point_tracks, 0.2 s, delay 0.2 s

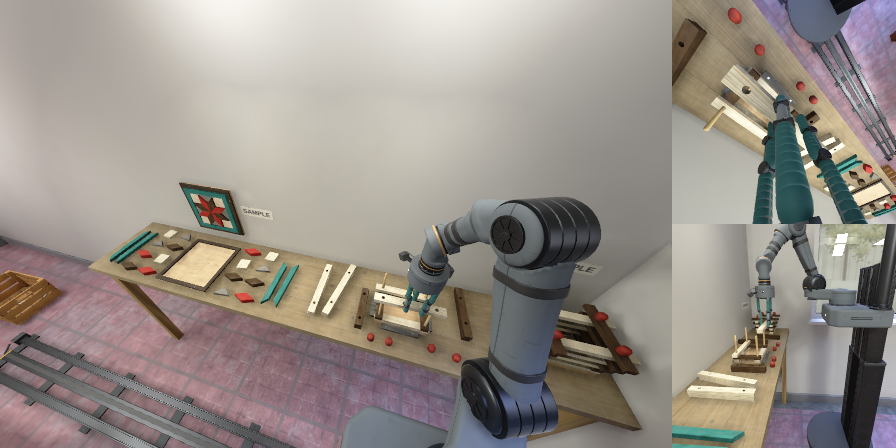R 253 267 725, 0 77 63, -27 61 -75, 40. Base. Camera 868, 0 -77 -64
0: (422.5, 283.2, 0.649)
1: (413.4, 297.6, 0.747)
2: (413.2, 314.1, 0.702)
base: (0.000, 0.000, 0.000)

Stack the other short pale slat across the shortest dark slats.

0: (421.9, 279.5, 0.671)
1: (413.1, 295.1, 0.766)
2: (413.0, 308.5, 0.728)
